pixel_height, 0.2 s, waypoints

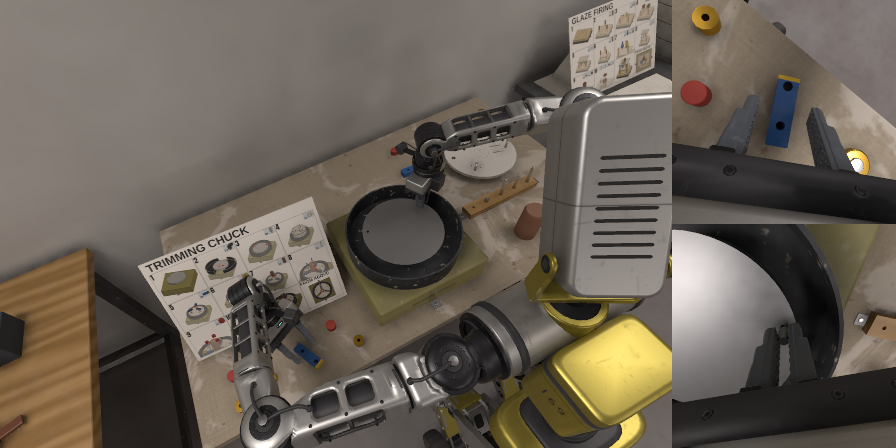R 143 740 598, 0 100 0, 62 0 78, 11. L -181 847 255, 47 81 -35, -60 0 -80, 48. Base. Camera 895, -10 80 59, 99 12 0

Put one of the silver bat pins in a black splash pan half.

R421201150500500500489 L302348048 B500500500
